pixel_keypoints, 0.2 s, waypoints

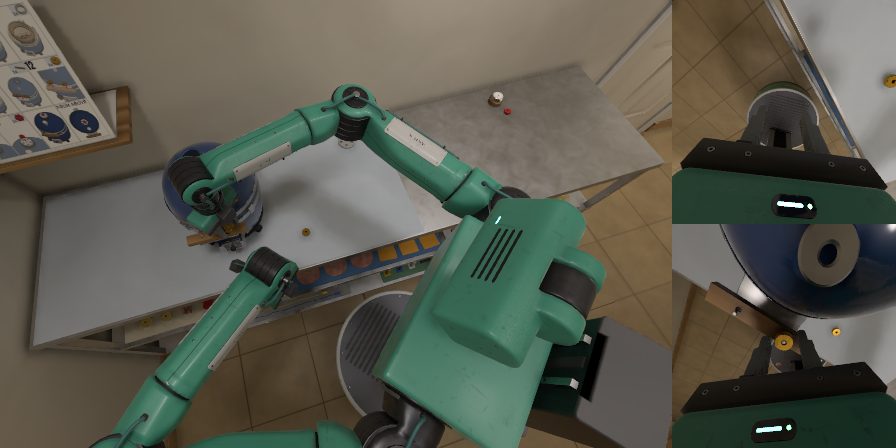R -271 5 787, 1 42 91, 49 -79 36, 37. L -136 177 822, 0 42 91, 45 -81 37, 46. Base. Camera 940, -1 -41 -91

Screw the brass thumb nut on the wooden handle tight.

R374468500389506509394497492 L440583499454583499441617499 B500500500
